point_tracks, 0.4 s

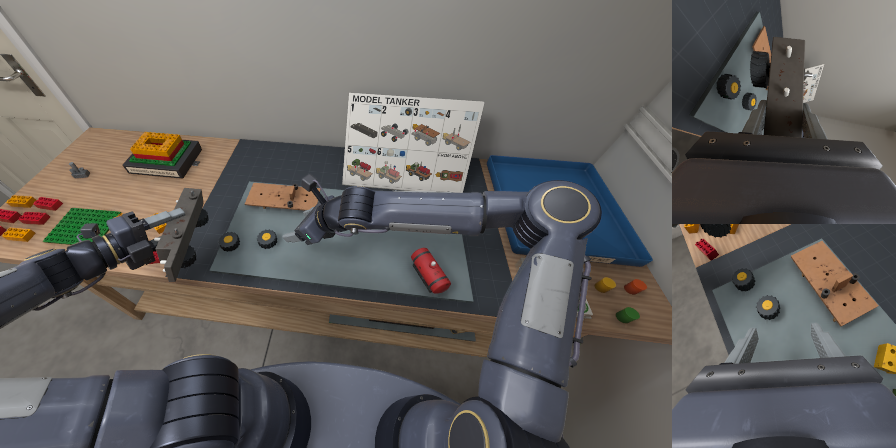R -94 4 719, -61 14 78, 52 -68 53, 77. L -352 -2 648, 66 -40 63, 18 -74 -65, 46. Base. Camera 1502, 0 -61 -79
0: (325.4, 216.9, 0.625)
1: (285.9, 238.2, 0.694)
2: (308.6, 212.0, 0.745)
10: (118.3, 246.0, 0.572)
11: (176.4, 210.9, 0.627)
12: (181.5, 232.6, 0.670)
base: (0.000, 0.000, 0.000)

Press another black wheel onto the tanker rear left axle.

0: (294.9, 219.4, 0.666)
1: (259.7, 243.8, 0.726)
2: (278.8, 216.5, 0.781)
10: (118.1, 246.0, 0.572)
11: (176.6, 212.5, 0.629)
12: (181.0, 231.0, 0.666)
